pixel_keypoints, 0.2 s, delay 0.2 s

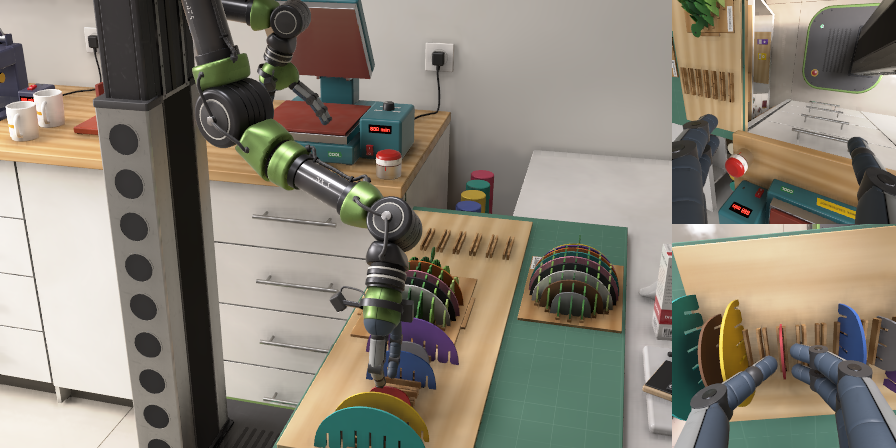R 73 233 1406, 1 91 41, 28 -40 87, 13, tips 0 -15 145, 12 15 147, -12 15 147. L -91 -222 2005, 31 90 30, -90 19 38, 126, tips 0 75 145, 12 -74 147, -12 -74 147. Base. Camera 859, -2 -92 -40

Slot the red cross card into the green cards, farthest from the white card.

R546627503543733504548719501t500500500i500499500m500500500 L441275500430362500488340500 B500500500
